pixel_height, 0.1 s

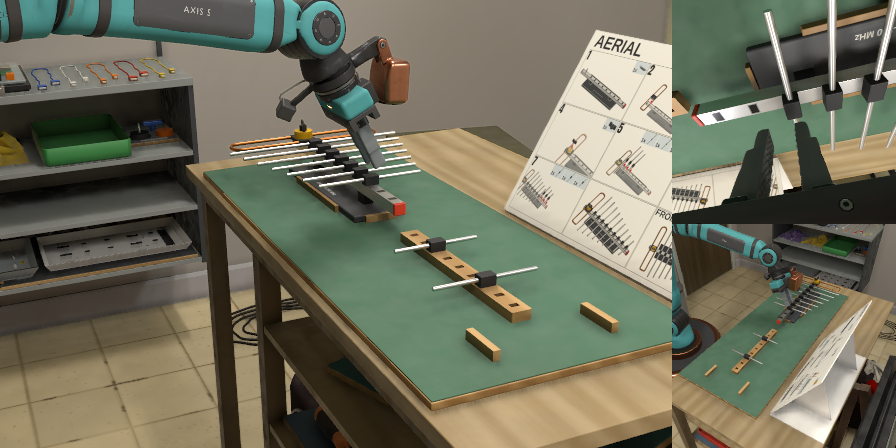R 46 395 1358, 40 90 16, -38 0 93, 21. Base. Camera 502, -1 35 94, 100 3 0

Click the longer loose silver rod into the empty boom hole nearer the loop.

R390160117500500500500 B500500500
